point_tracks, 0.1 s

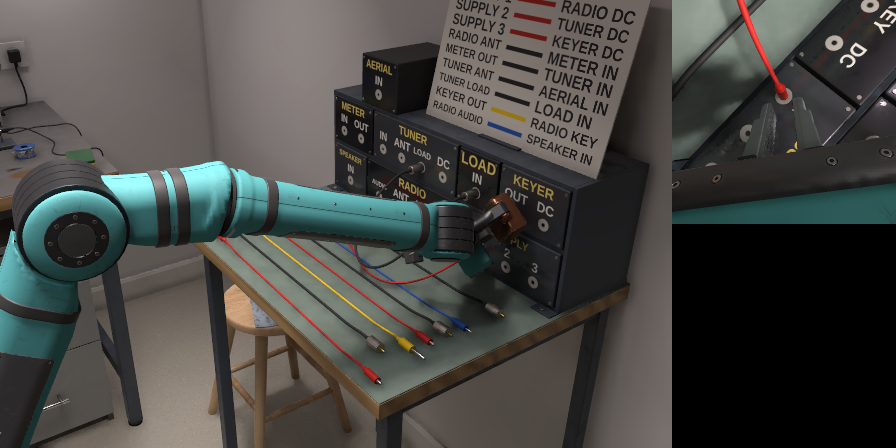R 255 47 1302, 38 16 91, -46 -83 33, 21. Camera 688, -1 -89 -45
0: (459.9, 239.9, 1.193)
1: (480.5, 258.1, 1.295)
2: (468.9, 239.5, 1.309)

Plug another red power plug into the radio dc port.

0: (467.3, 217.8, 1.135)
1: (487.8, 238.2, 1.238)
2: (475.2, 219.2, 1.252)
